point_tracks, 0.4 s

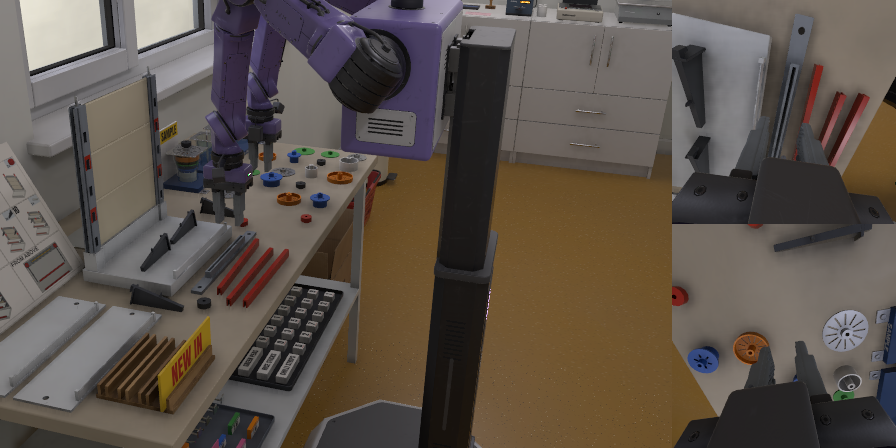R -192 -150 1914, -4 91 42, -96 -14 23, 27. L -233 -14 1633, -3 91 41, 97 13 -22, 34. Base. Camera 1521, 3 -91 -41
0: (259.7, 119.0, 1.864)
1: (268.6, 165.5, 1.909)
2: (251.4, 163.2, 1.919)
10: (226.9, 164.9, 1.583)
11: (240.1, 218.3, 1.626)
12: (216.9, 215.0, 1.639)
base: (0.000, 0.000, 0.000)

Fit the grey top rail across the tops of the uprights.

0: (259.7, 119.1, 1.864)
1: (268.6, 165.5, 1.909)
2: (251.4, 163.2, 1.919)
10: (223.5, 190.4, 1.580)
11: (237.0, 243.2, 1.624)
12: (213.9, 239.6, 1.637)
